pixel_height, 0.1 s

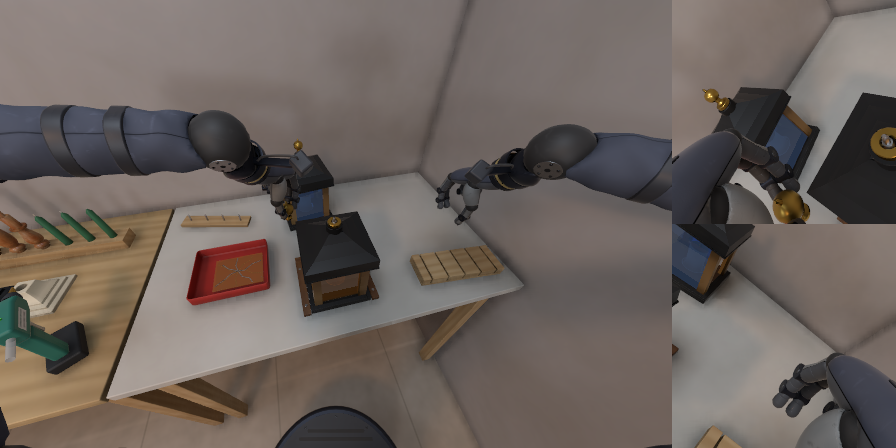R 264 346 391, 0 100 0, -26 0 97, 40, tips 15 19 124, 24 74 125, 6 74 125, -10 41 66, -21 39 60. L -107 326 377, 0 100 0, -26 0 -97, 20, tips 15 -28 124, 24 -63 126, 6 -64 125, -10 -43 56, -22 -42 51. Base. Head 0 45. Camera 590, 0 70 71, 100 0 0

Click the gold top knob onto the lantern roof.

R451210244500500500501t500500499i500500500m500500500r500500500l500500500 L307198274500500500486t500493499i499504499m500502499r500500499l500500500 B500500500 E500500
